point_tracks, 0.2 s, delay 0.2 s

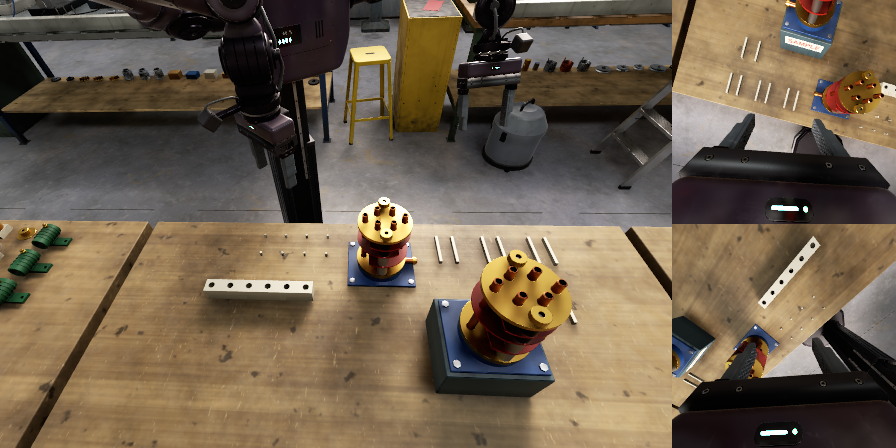R -117 -103 622, 5 67 74, -72 -50 49, 80. L 320 -220 698, 9 90 42, -99 12 -5, 82. Base. Camera 736, -4 -67 -75
0: (260.8, 112.8, 0.533)
1: (291.2, 181.1, 0.597)
2: (259.0, 159.7, 0.647)
10: (488.9, 59.8, 0.647)
11: (459.7, 124.1, 0.695)
12: (505.4, 119.1, 0.700)
base: (0.000, 0.000, 0.000)

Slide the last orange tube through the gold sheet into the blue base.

0: (245.4, 116.1, 0.534)
1: (274.5, 185.5, 0.596)
2: (248.3, 160.9, 0.650)
10: (488.8, 60.2, 0.646)
11: (459.6, 124.5, 0.695)
12: (505.4, 119.4, 0.700)
